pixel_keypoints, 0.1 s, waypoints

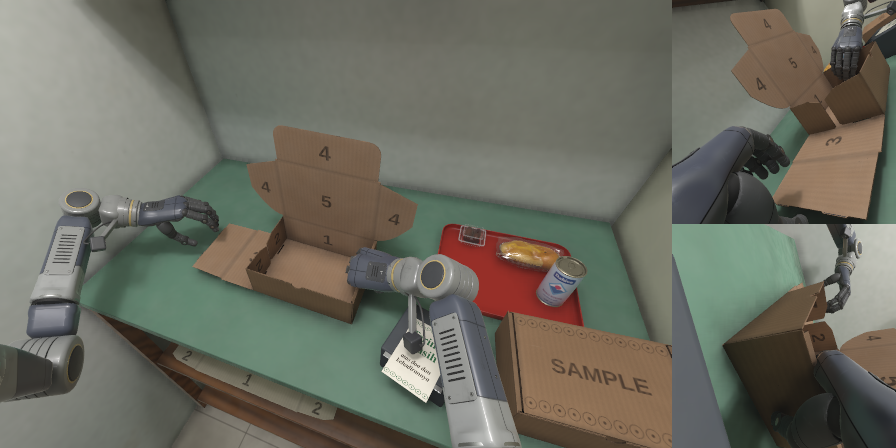R 65 119 676, 7 20 98, -98 -19 11, 1, tips 15 41 123, 20 57 124, 4 55 126, -13 55 122, -27 55 109. L -320 24 756, 52 52 68, -81 55 20, 54, tips 15 -12 124, 21 -81 126, 4 -82 125, -13 -82 122, -27 -84 109. Base. Camera 1411, -6 -72 -69

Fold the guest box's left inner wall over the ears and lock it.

R532579498532581499525579498t501518492i500490496m500493497r500498499l500499500 L324485508358535508378511513t500501500i500500500m500501500r500500500l500500500 B500500500
